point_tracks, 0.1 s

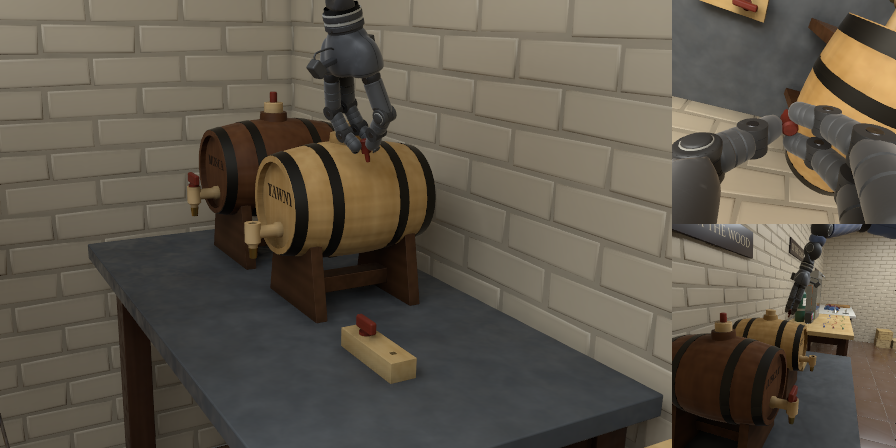R 49 -137 1264, 20 87 46, -67 -22 71, 2, tips 0 -12 176, 15 13 178, -15 10 178. Camera 521, 1 -97 -26
0: (351.4, 64.5, 1.208)
1: (370.3, 137.7, 1.256)
2: (360.8, 135.7, 1.271)
3: (0.000, -0.012, 0.176)
4: (0.015, 0.013, 0.178)
5: (-0.015, 0.010, 0.178)

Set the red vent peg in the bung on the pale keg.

0: (344.9, 34.2, 1.234)
1: (363.8, 106.5, 1.284)
2: (354.9, 105.2, 1.298)
3: (0.000, -0.005, 0.173)
4: (0.015, 0.008, 0.176)
5: (-0.015, 0.005, 0.176)
